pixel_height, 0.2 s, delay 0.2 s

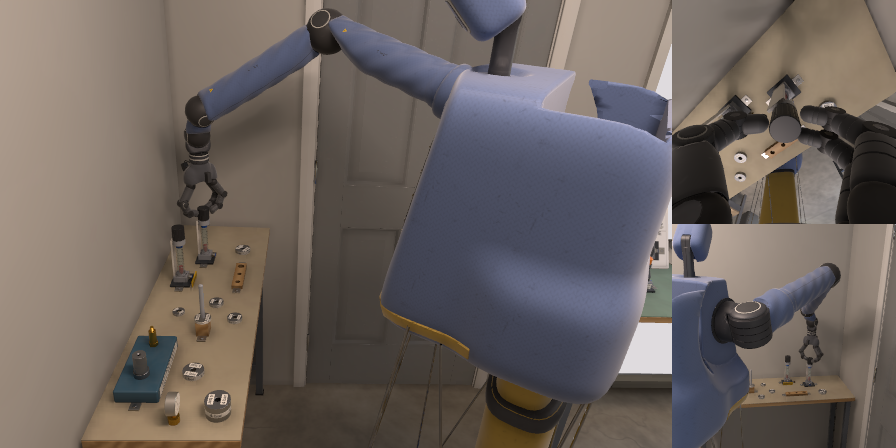R -389 739 1521, 1 100 0, 66 -1 75, 35, tips 0 -30 159, 15 28 161, -15 28 160. Base. Camera 913, 3 44 90, 100 -6 0

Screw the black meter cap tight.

R202212175500449500493t500502499i500494499m500495499 B500500500
